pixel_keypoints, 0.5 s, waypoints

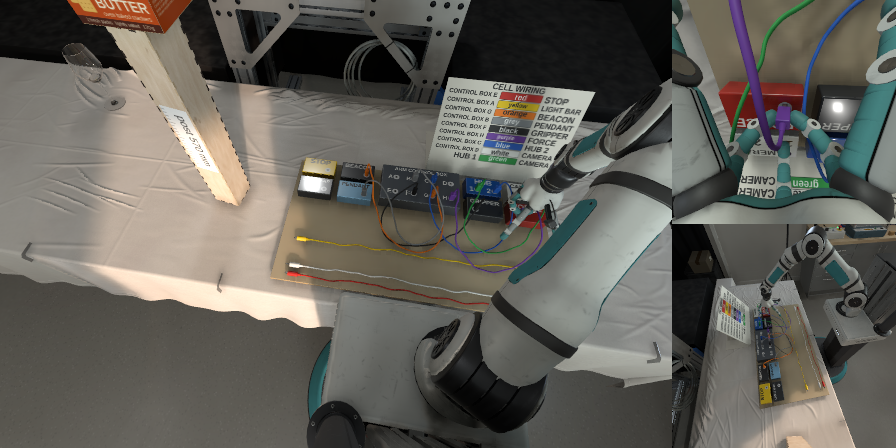R 563 -36 922, 5 44 90, -47 -78 41, 111, tips 0 -118 127, 112 -37 129, 10 9 142, -35 48 147, -12 -7 144. Base. Camera 870, 0 -47 -88

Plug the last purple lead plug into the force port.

R703453514695506517668463509t500500500m491492493r500500500l512507492 B500500500
